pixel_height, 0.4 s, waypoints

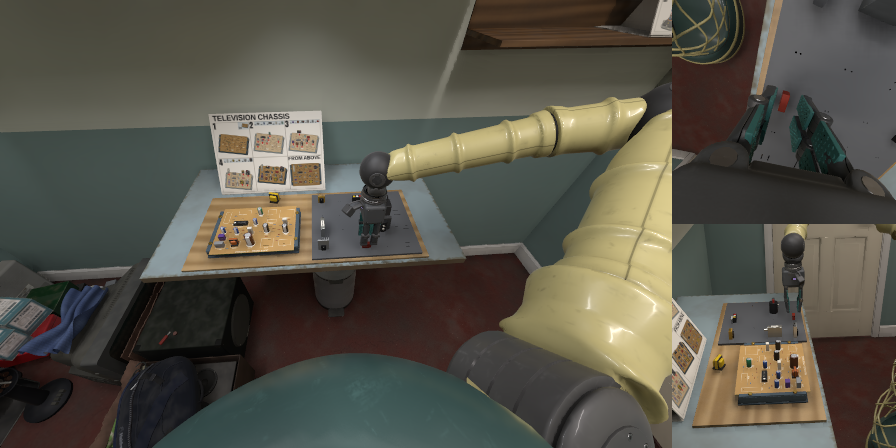R 96 555 492, -1 100 0, -8 0 100, 29. Camera 628, 0 72 70, 100 0 0

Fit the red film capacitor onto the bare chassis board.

R367235069500500499500
